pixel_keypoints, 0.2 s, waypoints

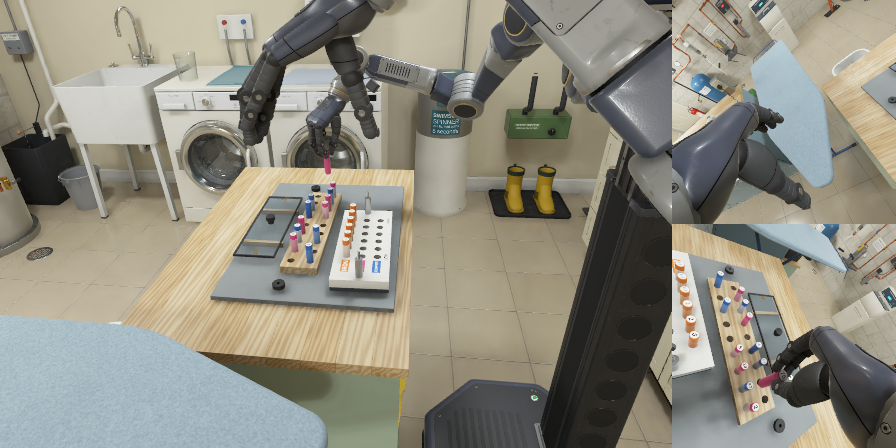R -24 -189 1207, 4 86 51, -80 33 -49, 7, tips 15 35 124, 24 57 125, 6 58 126, -9 40 58, -21 39 53. L -23 -100 480, 5 86 51, 99 3 -15, 96, tips 15 12 123, 21 -106 124, 4 -106 125, -13 -107 122, -28 -104 102. Base. Camera 627, -5 -86 -50

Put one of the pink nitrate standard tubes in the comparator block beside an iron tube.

R499327467504396467499399469t501513496i499494498m500493497r500501499l500501499 L467165500532356500424355500 B500500500
